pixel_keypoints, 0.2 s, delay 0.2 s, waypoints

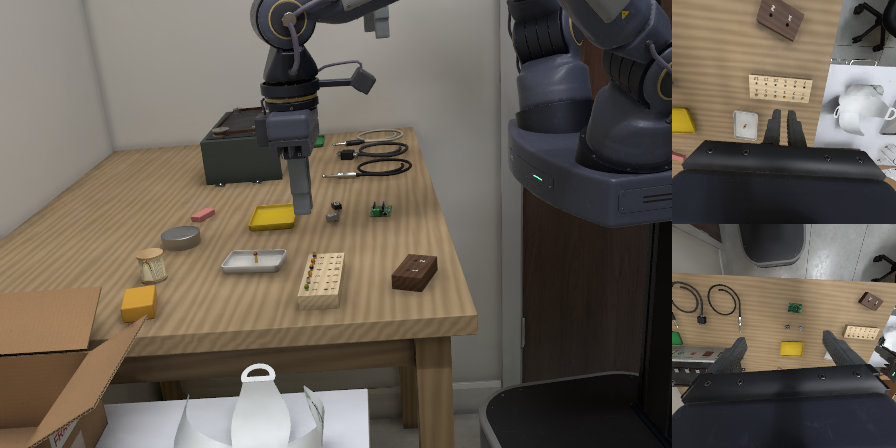R 63 -312 1117, 9 93 35, 10 34 -94, 110. L -41 -27 880, 9 93 35, -7 35 -93, 9. Camera 397, -9 -93 -35

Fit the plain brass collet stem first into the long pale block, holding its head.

done
